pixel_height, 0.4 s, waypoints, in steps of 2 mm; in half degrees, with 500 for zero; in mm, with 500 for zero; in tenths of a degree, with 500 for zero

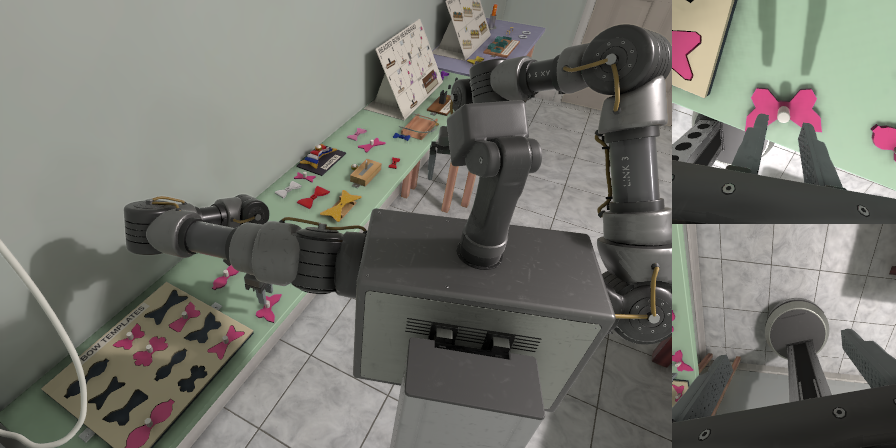R 287 643 895, 0 100 0, 98 0 -19, 110. L -197 989 819, 0 100 0, 33 0 94, 32. Base. Camera 1953, 0 66 75, 100 0 0

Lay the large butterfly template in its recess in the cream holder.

R455176655 L266300466500501500500 B500500500
